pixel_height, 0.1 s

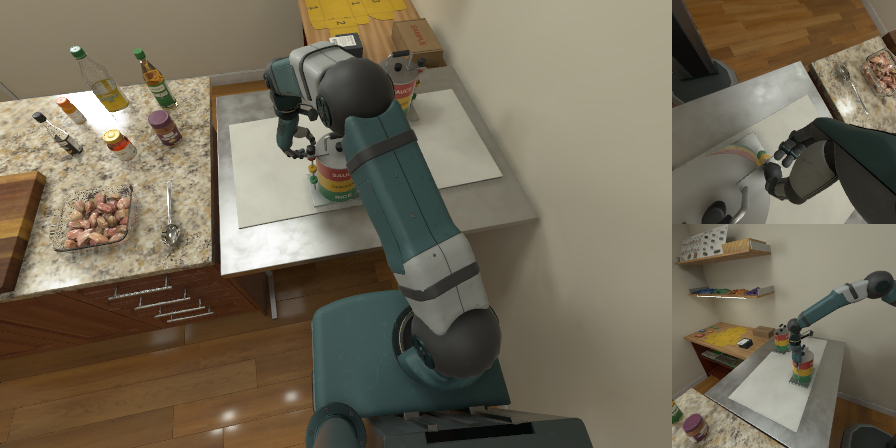R -83 691 614, 52 80 30, -70 60 -39, 25, tips 15 27 124, 24 67 126, 7 67 125. Base. Head -4 62. Camera 934, 0 88 47, 100 0 0

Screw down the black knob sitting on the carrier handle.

R307147244500444500501t500500500i500500500m500500500 B500500500
